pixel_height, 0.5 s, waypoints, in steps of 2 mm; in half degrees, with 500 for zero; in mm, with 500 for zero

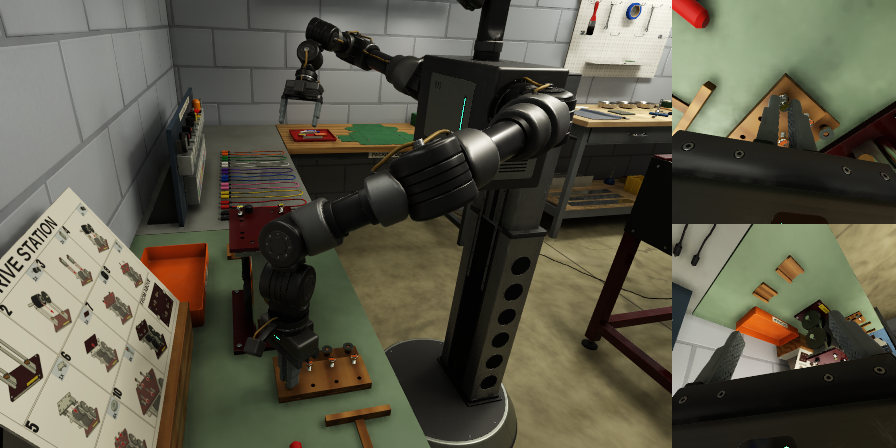R -107 271 1297, -15 88 -45, 95 0 -31, 100. L -62 588 564, 0 100 0, -69 0 73, 12. Camera 1394, 2 43 90, 100 -4 0

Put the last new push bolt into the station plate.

L290327458500449500488
